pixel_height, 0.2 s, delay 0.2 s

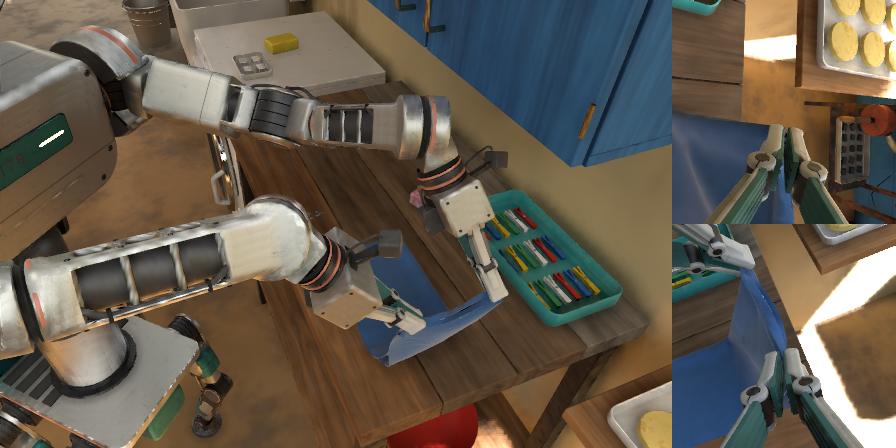R 102 571 424, 65 75 14, 18 2 -98, 3. L 230 573 482, 46 82 -34, 16 -46 -88, 3. Camera 792, 0 68 73, 100 0 0

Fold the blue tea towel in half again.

R408315222500500499497 L491284220500500500497
